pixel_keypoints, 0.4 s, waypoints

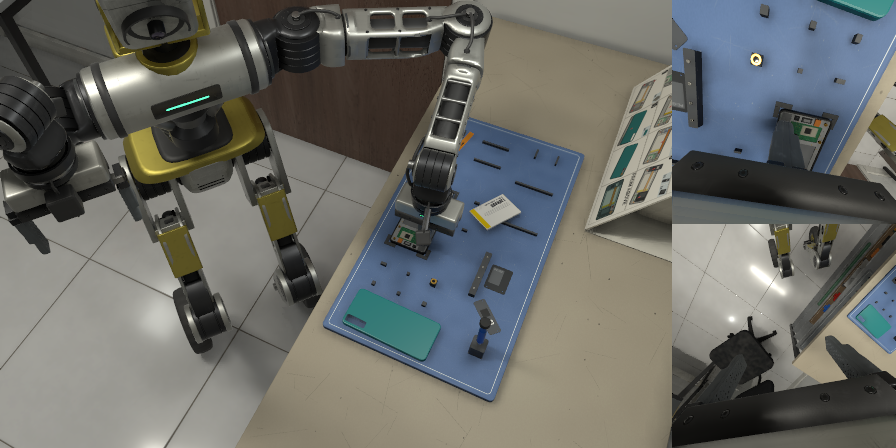R -319 3 825, 4 55 83, 92 -35 19, 110. L 168 27 1204, 4 55 84, -90 -35 27, 0. Base. Camera 1059, -4 -55 -83

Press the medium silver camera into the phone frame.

R216417500204530500303477500 L592464496581515497593522496 B500500500
